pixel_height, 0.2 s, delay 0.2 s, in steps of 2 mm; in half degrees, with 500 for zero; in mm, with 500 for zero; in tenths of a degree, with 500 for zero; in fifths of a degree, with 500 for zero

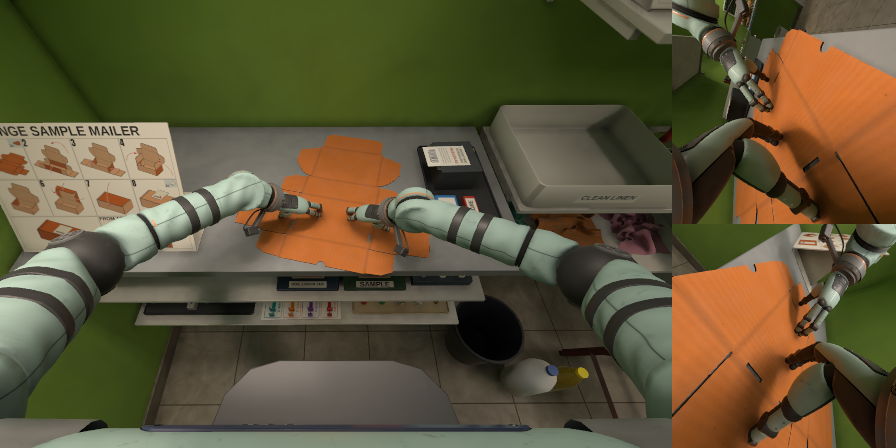R 84 634 444, 13 93 36, -93 -1 36, 81, tips 12 -10 103, 16 90 104, 3 90 105. L -96 634 470, -3 93 37, -100 0 -8, 81, tips 12 10 103, 17 -90 104, 3 -90 105. Base. Head 0 54. Camera 1526, 0 82 57, 100 0 0

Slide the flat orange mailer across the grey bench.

R369237445500485500500t501499500i502498501m500500500 L296236445499486501500t500500500i503502501 B500500500
